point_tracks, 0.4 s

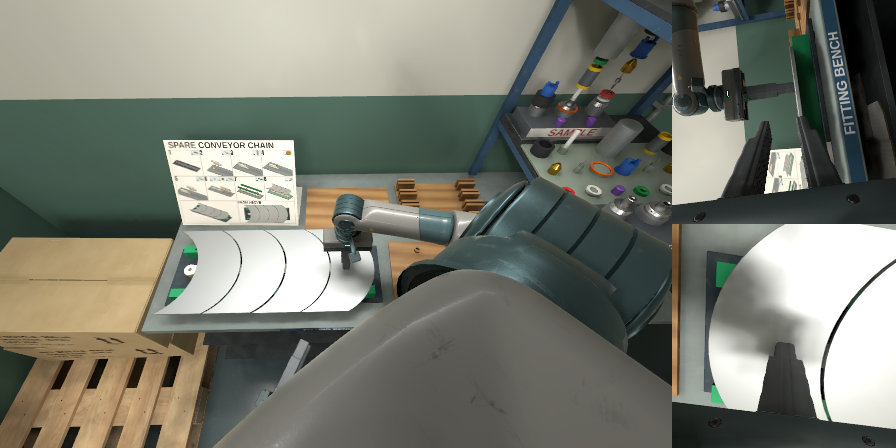R 31 124 877, 0 58 81, -100 2 -1, 0. L -82 315 731, 40 -76 51, 1 56 83, 30. Base. Head -43 54. Camera 852, 0 -58 -81
0: (346.3, 242.8, 0.779)
1: (348.4, 263.3, 0.877)
2: (341.9, 263.4, 0.877)
10: (279.3, 396.2, 0.670)
11: (303.9, 348.0, 0.752)
12: (301.8, 344.1, 0.710)
base: (0.000, 0.000, 0.000)
head: (-0.750, 0.948)

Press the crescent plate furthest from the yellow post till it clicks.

0: (331.0, 238.2, 0.760)
1: (334.8, 259.7, 0.858)
2: (328.1, 259.8, 0.858)
10: (279.3, 394.9, 0.672)
11: (303.8, 347.0, 0.753)
12: (301.8, 343.0, 0.712)
